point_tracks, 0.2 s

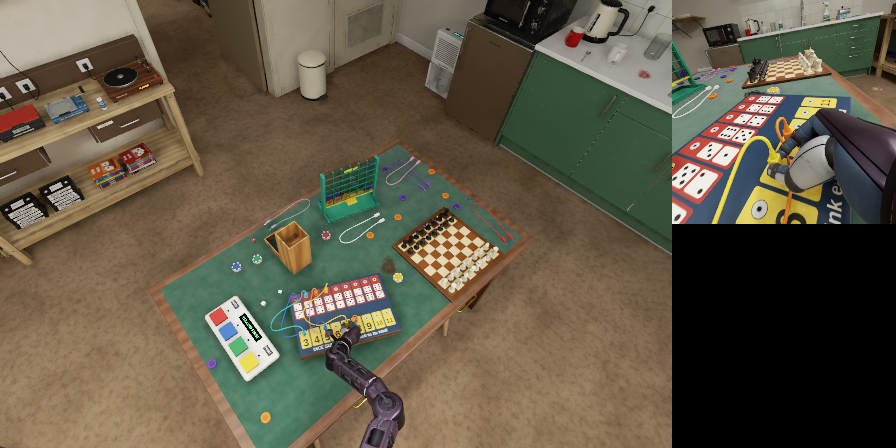R 42 384 1467, -24 -20 95, 95 -26 19, 1, tips 15 30 104, 15 48 106, 5 38 53, -9 36 47, -18 35 43. Base. Camera 1472, 0 -59 -81
0: (355.1, 337.7, 1.353)
1: (343.5, 323.4, 1.465)
2: (348.5, 321.7, 1.469)
3: (0.015, 0.030, 0.104)
4: (0.015, 0.048, 0.106)
5: (0.005, 0.038, 0.053)
6: (-0.009, 0.036, 0.047)
7: (-0.018, 0.035, 0.043)
base: (0.000, 0.000, 0.000)

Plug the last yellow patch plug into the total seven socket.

0: (354.1, 338.3, 1.361)
1: (342.6, 324.3, 1.473)
2: (347.5, 322.7, 1.477)
3: (0.017, 0.054, 0.092)
4: (0.018, 0.022, 0.093)
7: (-0.018, 0.034, 0.044)
